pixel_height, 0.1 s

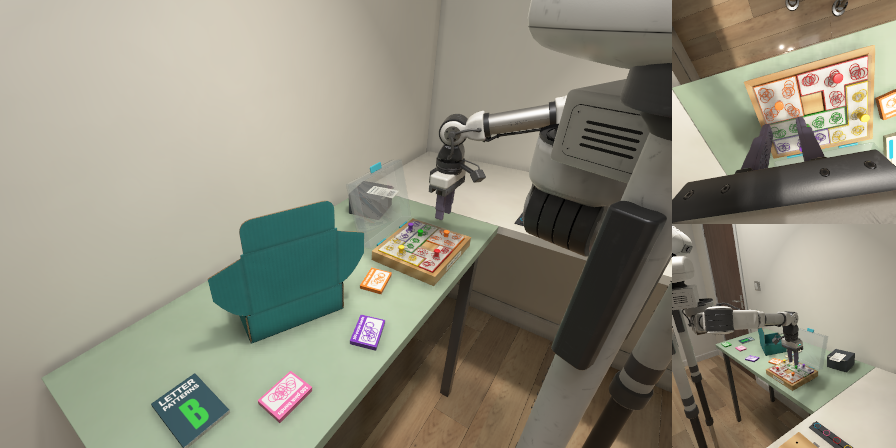R 279 482 888, 0 100 1, -65 1 -76, 34. Base. Camera 599, -1 50 87, 100 2 0

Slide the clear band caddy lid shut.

R430197152500499500539 B500500500
